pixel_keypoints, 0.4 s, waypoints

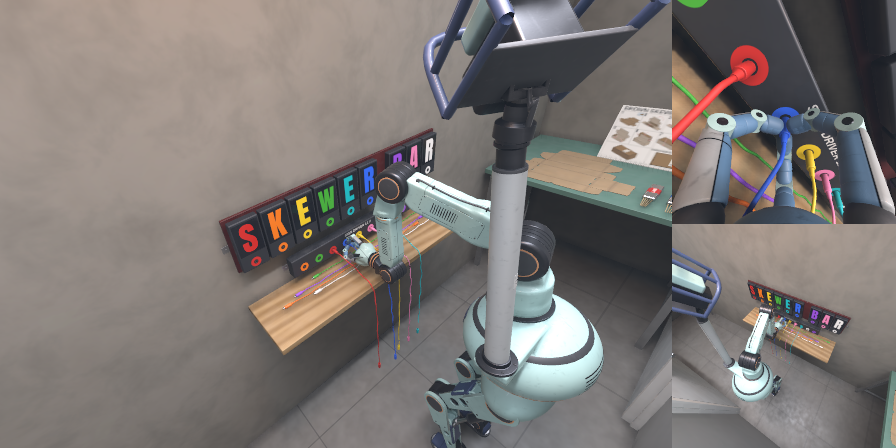R 48 81 1291, -62 -34 71, 60 -79 14, 7, tips 0 -10 131, 10 6 130, -11 7 131. Base. Camera 1661, -10 -82 -56

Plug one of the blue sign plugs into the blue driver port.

R528543508506531507512520508t500521481i473484470m528483467 B500500500
